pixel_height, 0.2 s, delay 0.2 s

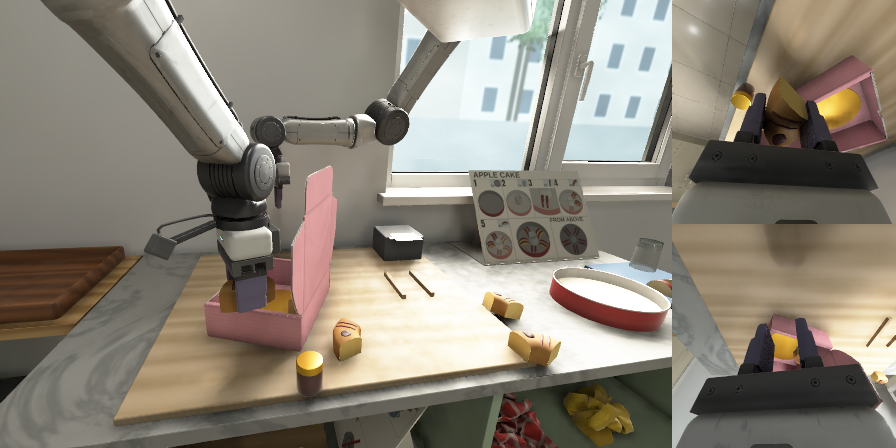R -162 185 766, 0 100 0, 93 0 37, 30. L -122 228 395, 1 100 0, -51 1 86, 43. Base. Camera 378, 1 29 96, 100 -3 0

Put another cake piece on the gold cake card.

R269202193 L263275126500541500498 B500500500
